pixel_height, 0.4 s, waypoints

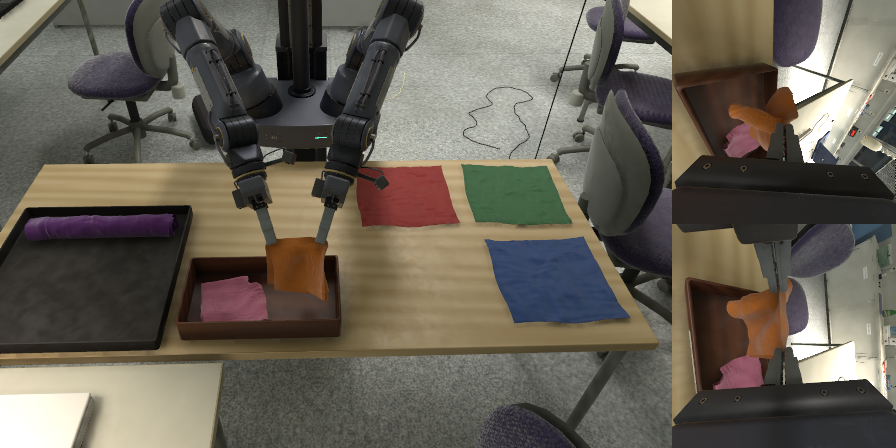R -123 732 766, 32 68 -67, 3 -71 -71, 3. L -21 732 769, -28 68 -68, 2 -70 -71, 2. Base. Camera 927, 1 67 74, 100 -1 0

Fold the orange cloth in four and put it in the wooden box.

R267268191476500499497 L321268190477500500498 B500500500
